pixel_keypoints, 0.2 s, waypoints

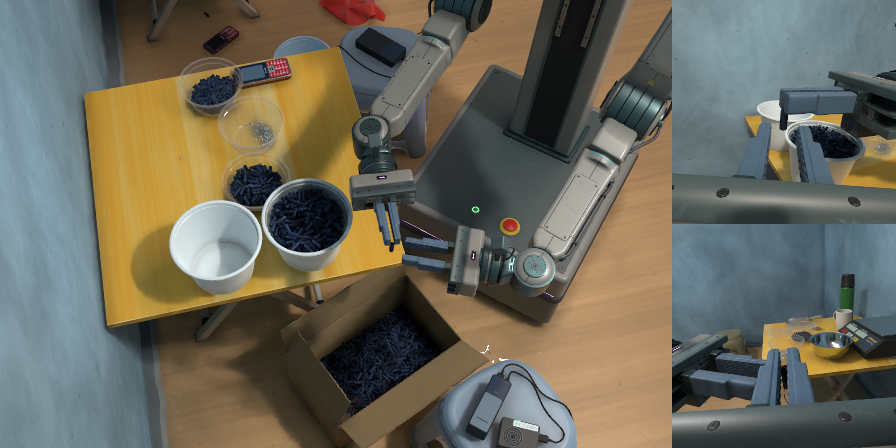R 95 21 1430, 14 85 -51, -99 12 -7, 6. L 128 48 1444, -98 -17 11, 20 -84 51, 24. Camera 1480, -1 -52 -85

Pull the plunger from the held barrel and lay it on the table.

R542432500559516500549519500 L629555501563523500559550502
